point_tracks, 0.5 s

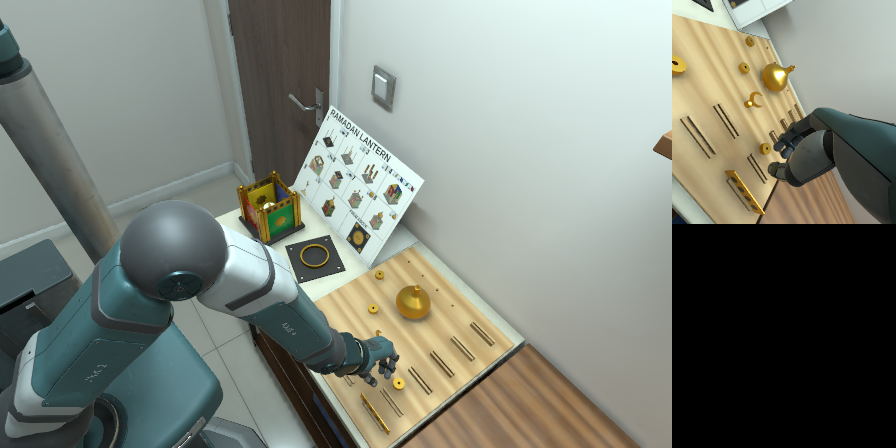R 90 319 857, 18 82 54, 74 -48 47, 16, tips 15 31 124, 24 63 125, 6 62 126. Base. Camera 943, 3 -68 -73
0: (370.4, 336.9, 0.792)
1: (371.9, 380.9, 0.848)
2: (383.9, 369.6, 0.865)
3: (0.015, 0.031, 0.124)
4: (0.024, 0.063, 0.125)
5: (0.006, 0.062, 0.126)
base: (0.000, 0.000, 0.000)

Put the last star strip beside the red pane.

0: (370.7, 336.5, 0.792)
1: (372.2, 380.4, 0.849)
2: (384.1, 369.1, 0.866)
4: (0.024, 0.062, 0.125)
base: (-0.026, 0.002, -0.134)
